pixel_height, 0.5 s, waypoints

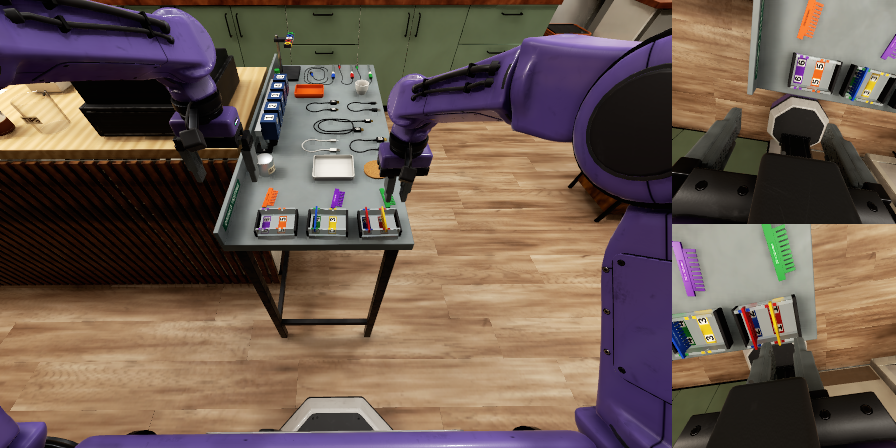R 134 434 431, 1 100 -1, 100 -1 3, 24. L -210 346 401, 0 100 0, 100 0 1, 94. Camera 551, 0 78 62, 100 0 0

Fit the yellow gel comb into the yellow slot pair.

R385208068501499501500 L226172205
